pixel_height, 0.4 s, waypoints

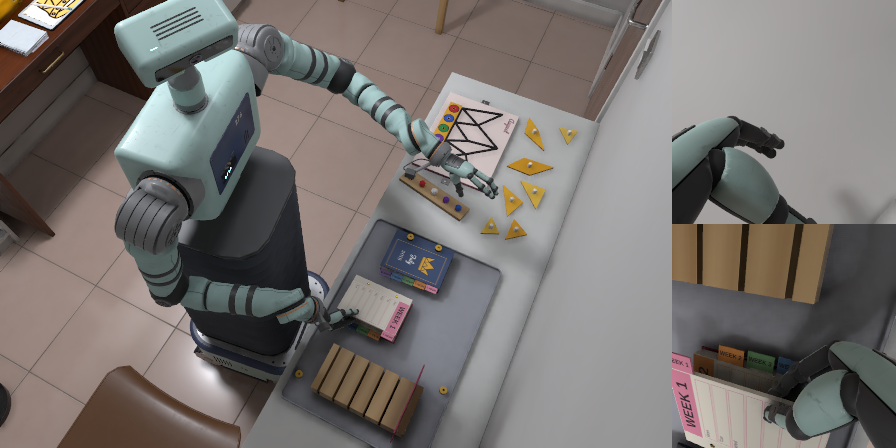R 23 1384 535, 91 23 36, -16 96 -21, 0, tips 13 34 103, 19 45 105, 6 45 105. L 321 1211 776, 53 75 -39, -61 66 44, 81, tips 13 10 103, 18 -89 104, 3 -90 105. Base. Camera 1438, -1 87 50, 100 2 0

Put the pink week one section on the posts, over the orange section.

R354312054494500503501t504531481i497483491m498483489 L475193227 B500500500
